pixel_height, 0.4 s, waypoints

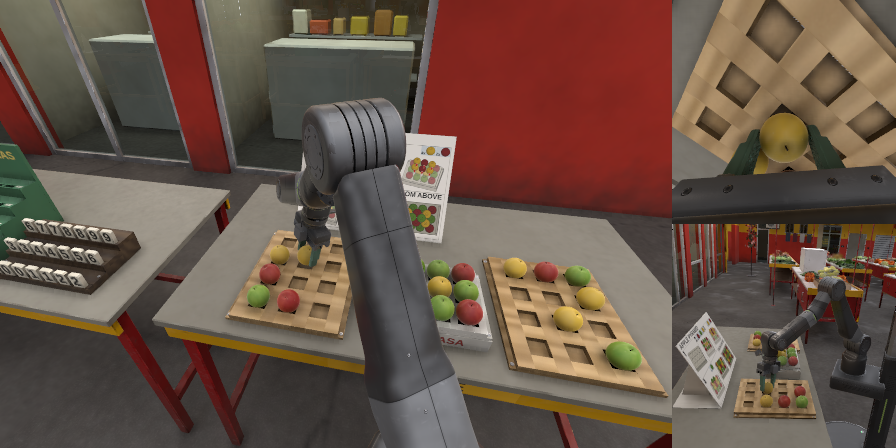R -79 590 665, -19 98 7, 54 16 -83, 55. Base. Camera 626, 0 59 81, 100 0 0

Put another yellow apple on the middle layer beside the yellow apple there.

R326247091499500495497 B500500500
